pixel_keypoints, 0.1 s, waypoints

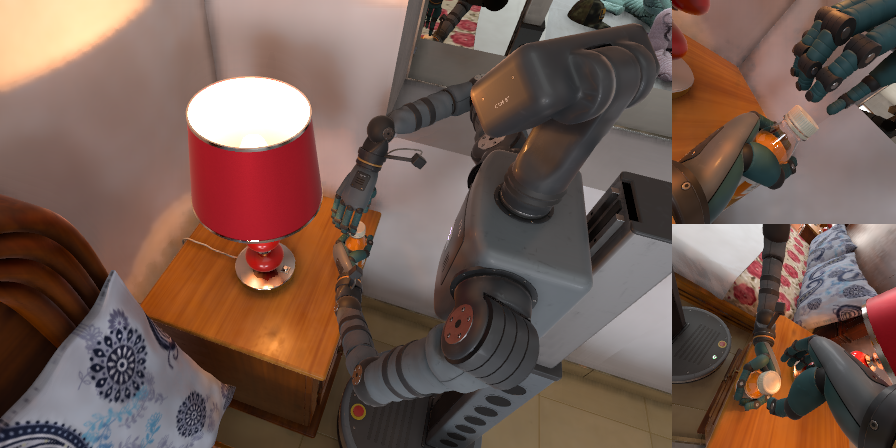R 54 -11 993, -4 59 81, -48 70 -53, 60, tips 15 9 124, 21 84 125, 4 84 126, -12 85 122, -28 86 109. L 76 32 1091, 64 -51 57, 75 55 -37, 7, tips 20 -32 121, 21 -59 123, 4 -49 122, -12 -55 120, -27 -87 110. Camera 929, 7 -64 -76

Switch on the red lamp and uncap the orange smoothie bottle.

R524442504535481496507506507t500499500i500500500m500500500r500500499l500499500 L499558503531523505525517502t500477492i499511497m500503499r500501500l500498499
